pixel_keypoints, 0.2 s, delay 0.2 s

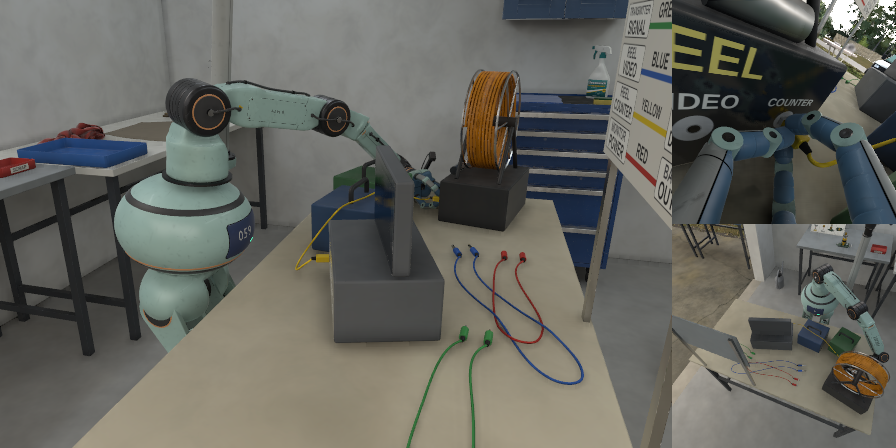R 293 -76 1514, 39 41 -82, -92 21 -33, 2, tips 0 2 138, 11 3 144, -11 6 145. Base. Camera 493, 0 -94 -34

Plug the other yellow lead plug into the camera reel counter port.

R583437494611459496599463492t500509494i470485477m530483476 B500500500
